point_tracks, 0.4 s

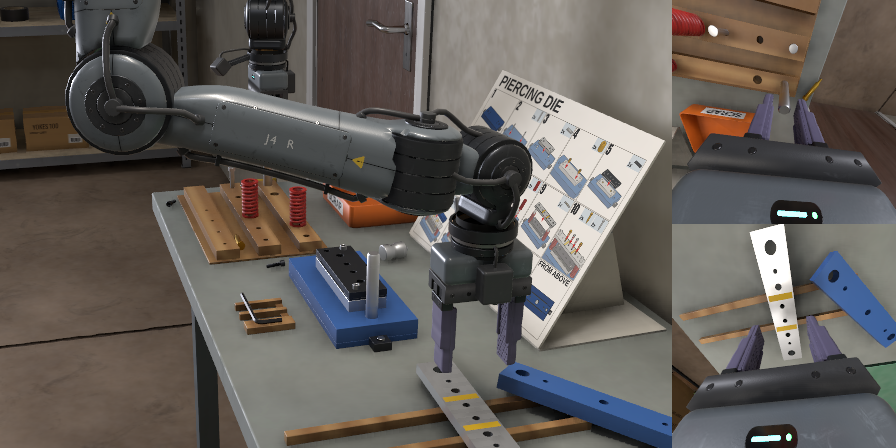R 148 137 1082, -1 93 36, 97 -9 25, 61. L -120 -155 1800, -2 94 35, -30 -34 89, 31. Base. Camera 605, 1 -94 -35
0: (480.8, 247.8, 1.039)
1: (438.2, 356.6, 1.072)
2: (509.2, 347.8, 1.092)
10: (266.6, 68.0, 1.758)
11: (263.7, 131.4, 1.823)
12: (270.6, 139.0, 1.777)
base: (0.000, 0.000, 0.000)

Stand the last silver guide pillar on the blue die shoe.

0: (481.0, 247.8, 1.039)
1: (438.4, 356.6, 1.072)
2: (509.4, 347.8, 1.092)
10: (266.5, 74.2, 1.761)
11: (263.7, 137.3, 1.826)
12: (270.5, 145.0, 1.781)
